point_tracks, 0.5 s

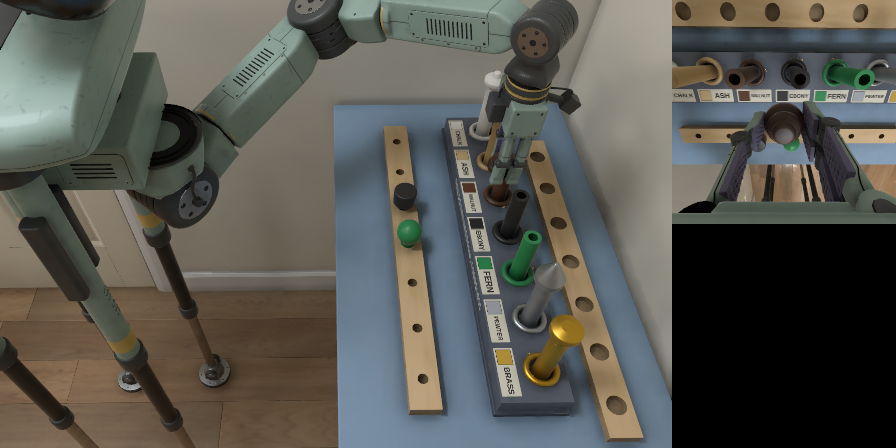R 274 -101 966, -1 63 78, 2 78 -63, 43. Base. Camera 901, 0 -62 -78
0: (519.6, 104.5, 0.873)
1: (497.8, 148.5, 0.986)
2: (505.2, 175.6, 0.946)
base: (0.000, 0.000, 0.000)

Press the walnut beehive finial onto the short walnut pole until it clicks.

0: (529.8, 78.5, 0.918)
1: (508.8, 125.3, 1.027)
2: (514.8, 145.7, 0.996)
